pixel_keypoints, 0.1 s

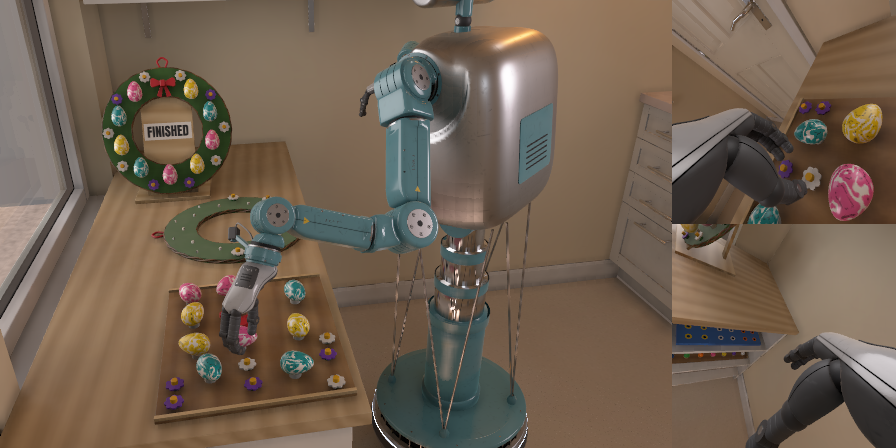R 130 -341 1850, 1 90 44, -77 -28 58, 96, tips 15 -12 123, 21 106 124, 4 106 125. L -164 202 1045, 1 90 44, 37 -41 83, 38, tips 15 -20 124, 24 -73 125, 6 -74 125. Base. Camera 719, -1 -90 -44

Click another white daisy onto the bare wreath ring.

L402584501415657499401682503t500497500i500502500m500502500
